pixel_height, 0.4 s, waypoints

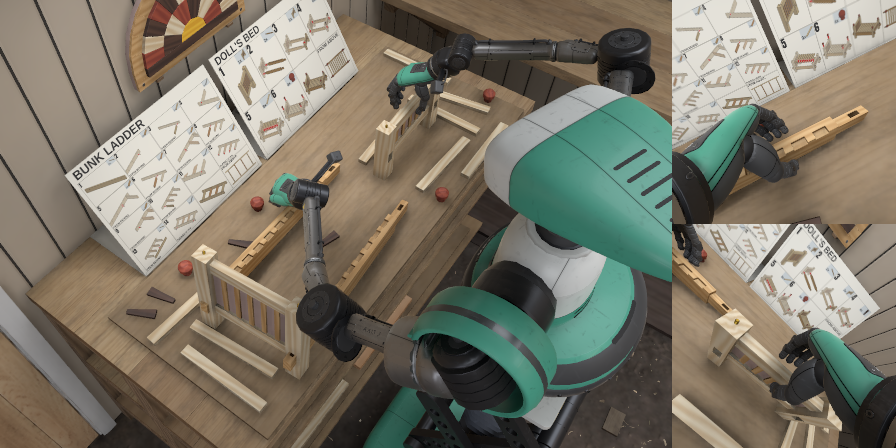R 171 1152 1164, 0 100 0, -91 0 42, 41, tips 15 18 124, 21 74 125, 4 75 125, -12 76 122, -28 77 109. L -90 1251 954, 20 95 24, 78 -1 -63, 46, tips 15 -16 124, 21 -77 125, 4 -78 125, -13 -78 121, -28 -78 109. Base. Camera 1320, 0 82 58, 100 0 0

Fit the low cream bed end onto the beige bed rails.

R406108161500500500487t500506500i500492500m500492500r500490500l500492500 L299201059500500501488t500495500i500507500m500508500r500508500l500510500 B500500500
